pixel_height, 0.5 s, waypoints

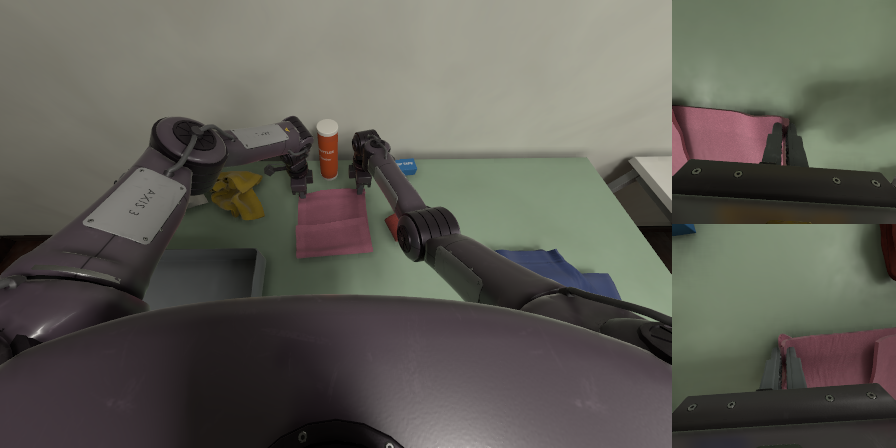R 88 680 501, 0 100 -9, 6 -9 -99, 5. L -122 679 482, 0 100 0, -7 0 100, 5. Base. Head 0 62. Camera 698, 0 88 47, 100 0 0

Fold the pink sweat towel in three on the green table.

R359189039513504499495 L300193040506504500495 B500500500
